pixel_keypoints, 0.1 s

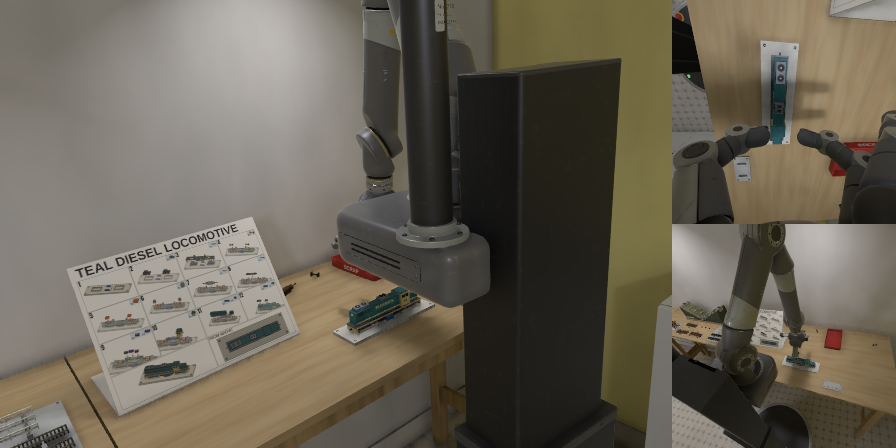R 101 85 1221, 3 93 36, -62 -26 74, 32, tips 0 -29 158, 30 123 158, 0 27 160, -30 124 158. Base. Camera 596, -9 -95 -29

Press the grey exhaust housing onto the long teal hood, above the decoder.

R542473498549551500536541496t500500499i500501499m500500500r500501499 B500500500
